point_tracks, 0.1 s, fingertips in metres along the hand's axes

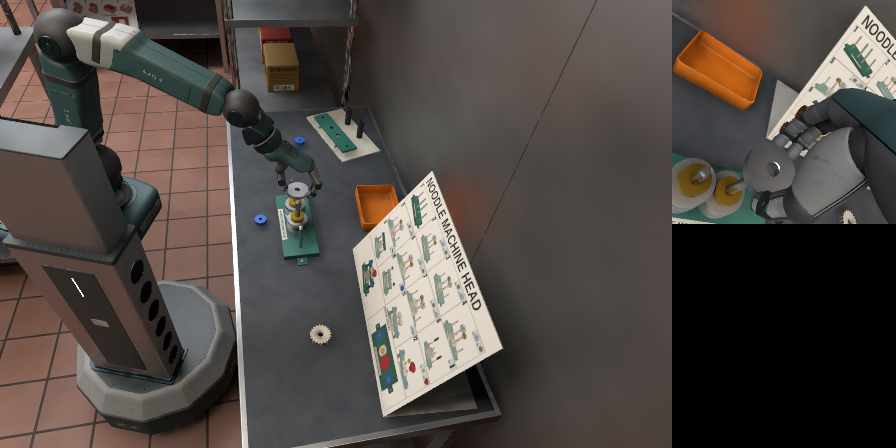R -92 -84 1051, -7 68 73, 98 18 -7, 44, tips 15 18 124, 24 77 125, 6 76 125. Base. Camera 883, 7 -68 -73
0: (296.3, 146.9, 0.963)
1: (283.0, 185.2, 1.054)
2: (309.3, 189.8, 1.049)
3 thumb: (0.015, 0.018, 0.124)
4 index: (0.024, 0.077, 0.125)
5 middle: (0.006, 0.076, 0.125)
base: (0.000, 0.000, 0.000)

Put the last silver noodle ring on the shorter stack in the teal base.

0: (296.6, 153.8, 0.980)
1: (286.3, 191.5, 1.070)
2: (306.3, 195.0, 1.066)
3 thumb: (0.016, 0.033, 0.122)
4 index: (0.024, 0.070, 0.124)
5 middle: (0.006, 0.069, 0.124)
